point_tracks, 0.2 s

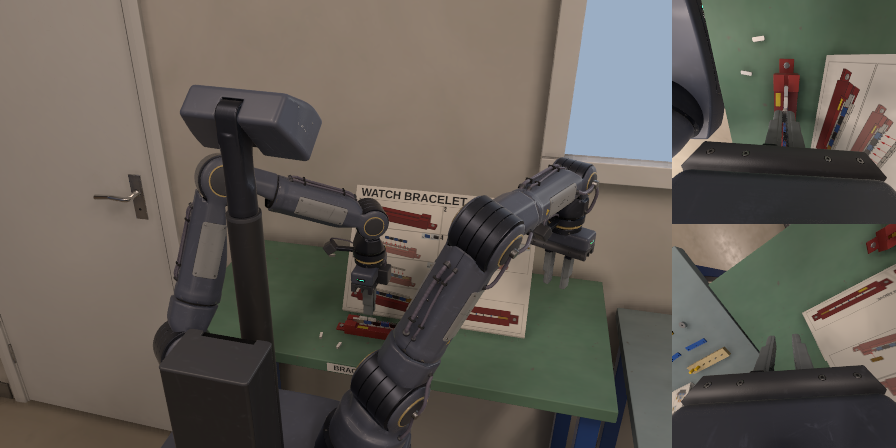R 445 112 1271, 3 88 47, -76 -29 59, 23. L 74 186 1394, 3 88 47, 35 -45 82, 5. Base. Camera 887, -3 -88 -47
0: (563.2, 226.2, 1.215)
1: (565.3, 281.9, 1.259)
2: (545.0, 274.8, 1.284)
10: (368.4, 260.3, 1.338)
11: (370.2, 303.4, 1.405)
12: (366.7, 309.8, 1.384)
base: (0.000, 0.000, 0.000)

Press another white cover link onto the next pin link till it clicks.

0: (563.0, 226.1, 1.215)
1: (565.1, 281.8, 1.259)
2: (544.8, 274.7, 1.284)
10: (378.2, 263.0, 1.336)
11: (379.5, 306.7, 1.400)
12: (377.3, 312.0, 1.383)
